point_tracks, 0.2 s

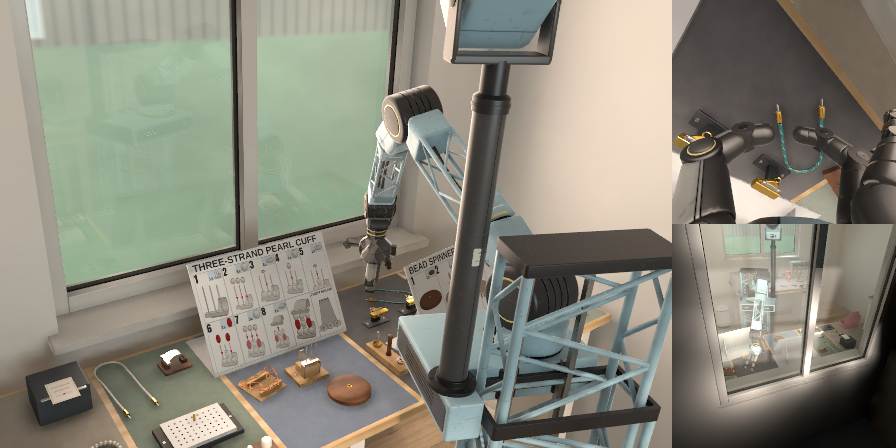R 116 196 2050, -4 91 42, 23 -40 89, 21, tips 0 -23 158, 30 125 157, 0 21 160, -30 125 157. Camera 1054, 4 -91 -40
0: (374.1, 251.2, 2.000)
1: (370.4, 288.0, 2.032)
2: (372.8, 281.8, 2.068)
3: (0.000, -0.023, 0.158)
4: (0.030, 0.125, 0.157)
5: (0.000, 0.021, 0.160)
6: (-0.030, 0.125, 0.157)

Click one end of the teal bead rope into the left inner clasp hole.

0: (374.3, 253.0, 2.001)
1: (370.6, 289.8, 2.034)
2: (373.0, 283.6, 2.069)
4: (0.030, 0.124, 0.156)
5: (0.000, 0.020, 0.160)
6: (-0.030, 0.124, 0.156)
